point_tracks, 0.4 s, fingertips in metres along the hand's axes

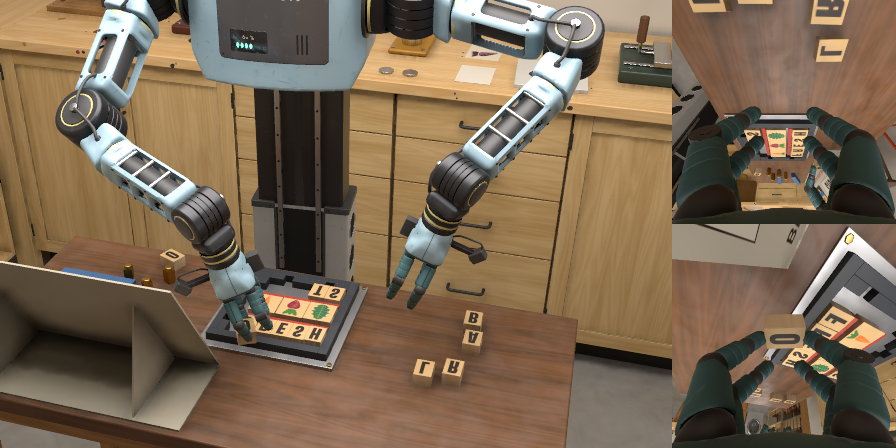R -133 158 1489, 32 78 54, -20 -50 84, 36, tips 19 -25 131, 19 27 131, -19 19 130, -19 -20 130. L 117 102 1501, -32 76 57, -28 49 -82, 47, tips 19 31 131, 19 -32 131, -19 -31 131, -19 31 131. Base. Camera 991, 0 -86 -51
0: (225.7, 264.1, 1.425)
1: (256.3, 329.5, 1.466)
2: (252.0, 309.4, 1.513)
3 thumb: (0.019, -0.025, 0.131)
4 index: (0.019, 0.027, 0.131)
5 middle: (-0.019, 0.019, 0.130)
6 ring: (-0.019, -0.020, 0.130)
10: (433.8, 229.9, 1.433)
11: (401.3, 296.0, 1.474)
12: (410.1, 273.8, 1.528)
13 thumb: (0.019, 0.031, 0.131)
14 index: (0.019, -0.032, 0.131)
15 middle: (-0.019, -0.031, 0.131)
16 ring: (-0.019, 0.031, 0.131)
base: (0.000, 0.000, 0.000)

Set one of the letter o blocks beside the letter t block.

0: (252.5, 247.3, 1.455)
1: (279.0, 295.5, 1.535)
2: (259.2, 288.7, 1.552)
3 thumb: (0.019, -0.018, 0.130)
4 index: (0.019, 0.015, 0.128)
5 middle: (-0.019, 0.015, 0.129)
6 ring: (-0.019, -0.015, 0.129)
10: (433.9, 229.9, 1.433)
11: (401.5, 295.9, 1.474)
12: (410.2, 273.8, 1.528)
13 thumb: (0.019, 0.032, 0.131)
14 index: (0.019, -0.031, 0.131)
15 middle: (-0.019, -0.030, 0.131)
